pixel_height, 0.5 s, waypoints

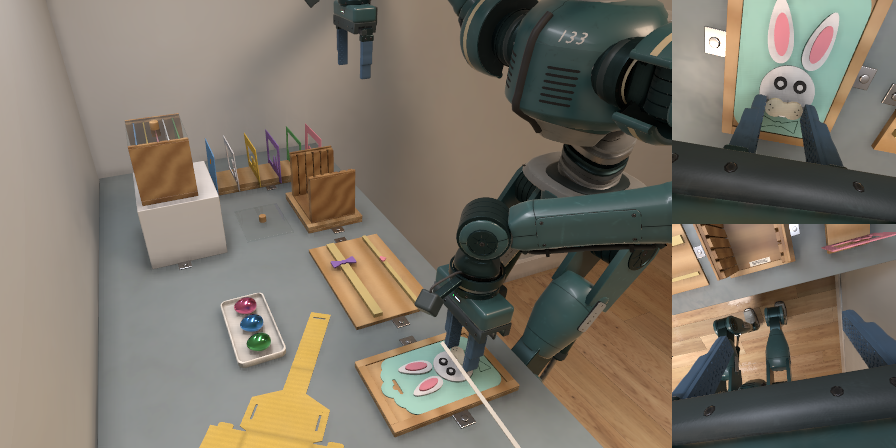R 34 270 1053, 0 100 0, -36 0 93, 110. L 175 534 504, -1 100 0, -38 0 93, 36. Base. Camera 575, -1 53 85, 100 1 0

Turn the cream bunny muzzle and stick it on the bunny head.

L459356026500500500496
